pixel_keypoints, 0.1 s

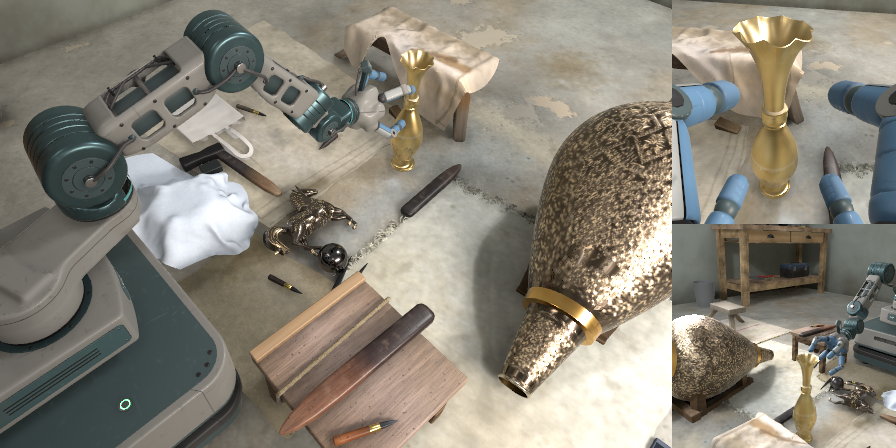R 131 -297 1164, 64 -32 70, 39 92 7, 100, tips 0 -59 157, 59 0 158, 0 59 157, -59 0 157. Camera 1008, 0 -64 -77

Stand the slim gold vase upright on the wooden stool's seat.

R523321517543271511562346515t500499500i500500500m500500500r500500500
